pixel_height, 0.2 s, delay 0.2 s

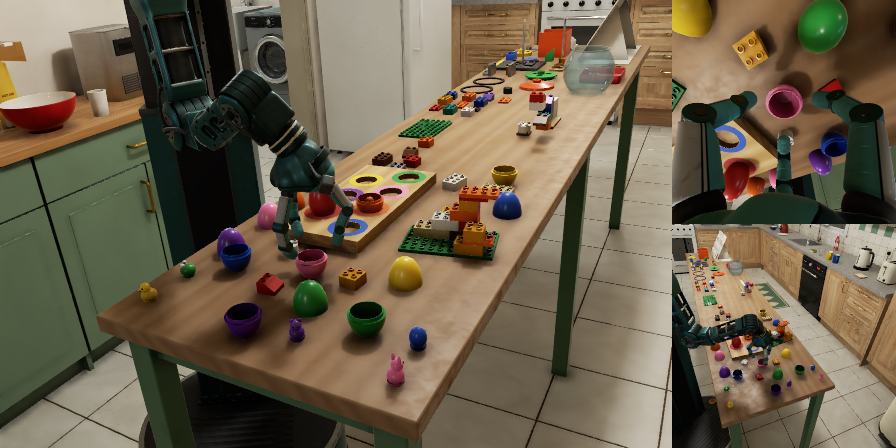R -77 421 875, 0 100 0, -100 0 6, 72, tips 0 -44 153, 39 22 152, -38 22 153. Base. Camera 487, -3 41 91, 100 8 0

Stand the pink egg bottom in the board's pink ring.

R310255035500500500485t500509500i494497500m507496500 B500500500
